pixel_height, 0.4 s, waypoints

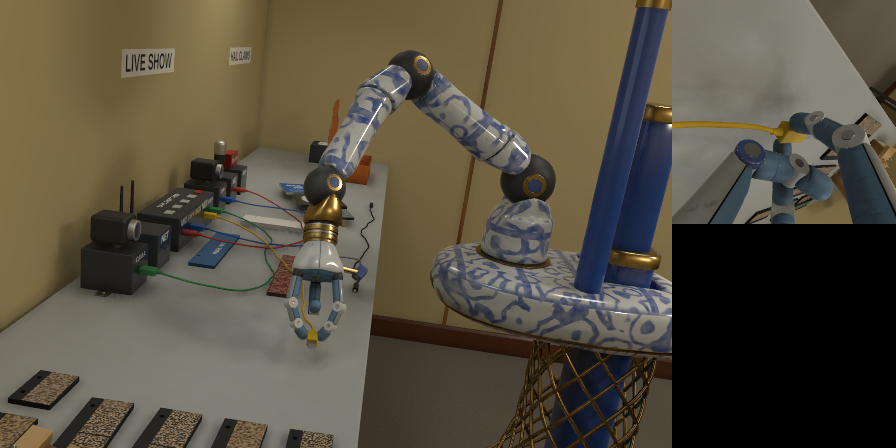R 16 467 1002, 2 84 -54, 3 -54 -84, 24, tips 0 29 102, 14 6 148, -14 6 147. Base. Camera 508, 3 27 96, 99 -12 0

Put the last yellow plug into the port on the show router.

R296251148500540500485t500500500i491498497m509498497 B500500500
